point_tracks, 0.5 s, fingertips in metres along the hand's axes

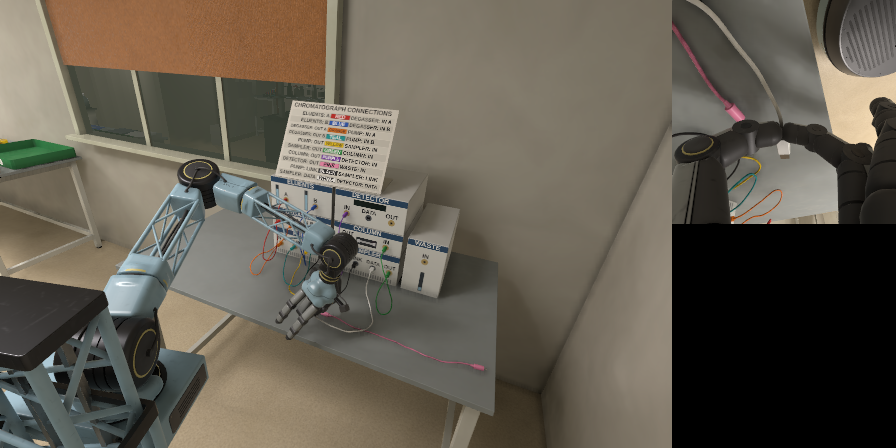R -74 285 1048, -30 76 57, -74 19 -64, 0, tips 0 -14 158, 30 102 173, 0 7 161, -30 101 173. Base. Camera 774, 4 -89 -45
0: (321.9, 288.6, 0.980)
1: (313.9, 312.4, 1.055)
2: (308.8, 314.6, 1.042)
3 thumb: (0.000, -0.014, 0.158)
4 index: (0.030, 0.102, 0.173)
5 middle: (0.000, 0.007, 0.161)
6 ring: (-0.030, 0.101, 0.173)
base: (0.000, 0.000, 0.000)

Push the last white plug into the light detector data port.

0: (322.1, 287.3, 0.978)
1: (313.9, 311.1, 1.053)
2: (308.8, 313.4, 1.040)
3 thumb: (0.000, -0.011, 0.156)
4 index: (0.030, 0.116, 0.164)
5 middle: (0.000, 0.000, 0.157)
6 ring: (-0.030, 0.116, 0.164)
